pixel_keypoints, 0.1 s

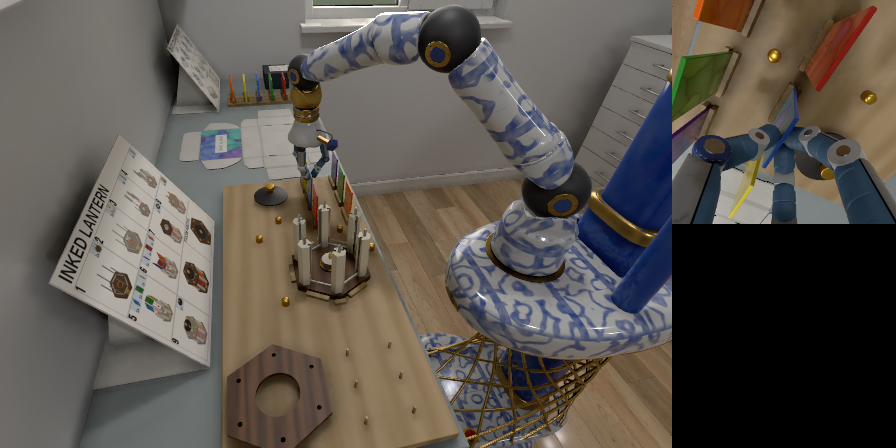R -71 -131 967, -2 77 64, -98 13 -18, 5, tips 0 -13 147, 7 5 147, -9 5 147. Base. Camera 639, 3 -77 -64

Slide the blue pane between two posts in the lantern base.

R470358500475422499469423501t500515493i487492490m517490490 B500500500
